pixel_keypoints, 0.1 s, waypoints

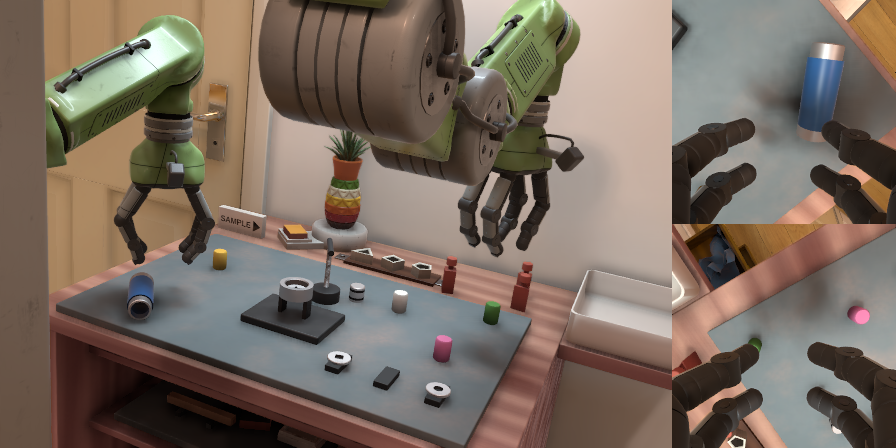R 207 17 924, -11 94 31, -78 11 -61, 33, tips 18 -25 147, 18 25 147, -18 25 147, -18 -25 147. L -227 33 963, -10 95 30, -95 0 -32, 46, tips 18 34 146, 18 -29 146, -18 -28 146, -18 28 146. Base. Camera 429, 10 -95 -31

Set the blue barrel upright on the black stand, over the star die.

R678381499673515498648523501t500500500i500500500m500500500r500500500 L323405503296537503344536501t500498500i500499500m500498500r500502500 B500500500
